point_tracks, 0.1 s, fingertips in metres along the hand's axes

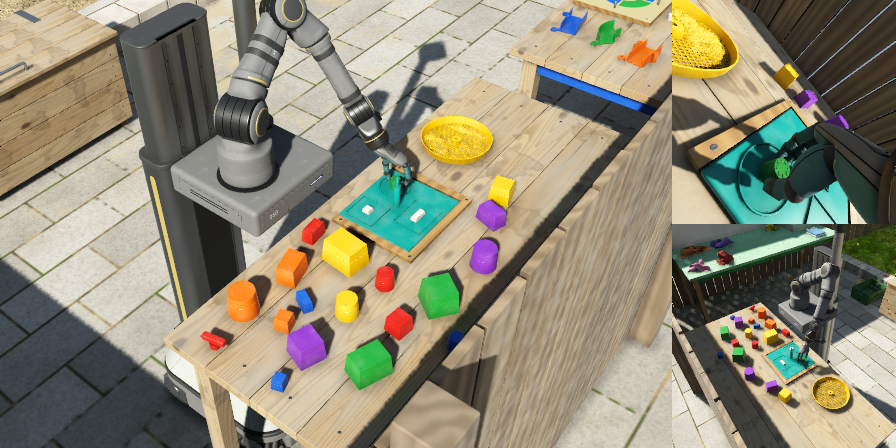R 156 -116 2002, 1 72 69, 86 35 -37, 27, tips 13 19 104, 17 59 105, 3 59 105. Base. Camera 1335, -2 -72 -69
0: (397.2, 141.8, 1.919)
1: (386.9, 175.5, 2.011)
2: (403.0, 181.4, 1.994)
3 thumb: (0.013, 0.019, 0.104)
4 index: (0.017, 0.059, 0.105)
5 middle: (0.003, 0.059, 0.105)
base: (0.000, 0.000, 0.000)

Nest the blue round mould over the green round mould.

0: (397.8, 134.3, 1.903)
1: (386.5, 168.2, 1.996)
2: (404.5, 174.8, 1.976)
3 thumb: (0.013, 0.017, 0.104)
4 index: (0.017, 0.062, 0.105)
5 middle: (0.004, 0.062, 0.105)
